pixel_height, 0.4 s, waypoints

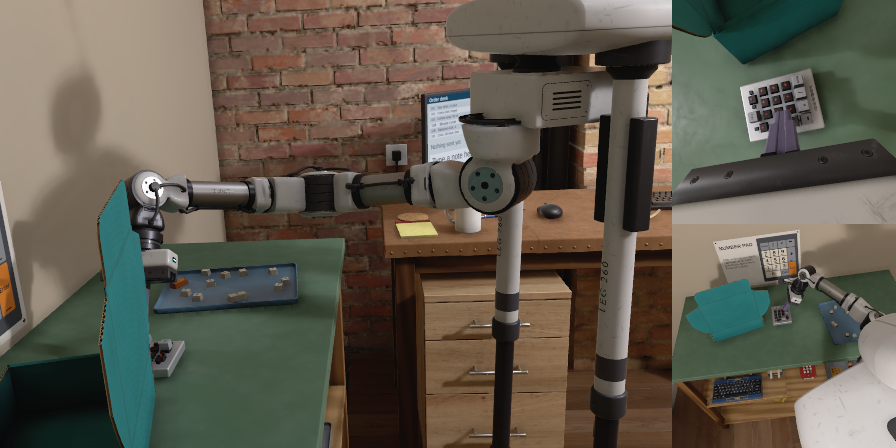R -336 422 957, -1 86 -51, -100 1 4, 0. Base. Camera 475, -1 27 96, 100 5 0

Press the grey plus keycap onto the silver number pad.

R137333042500500500501 B500500500
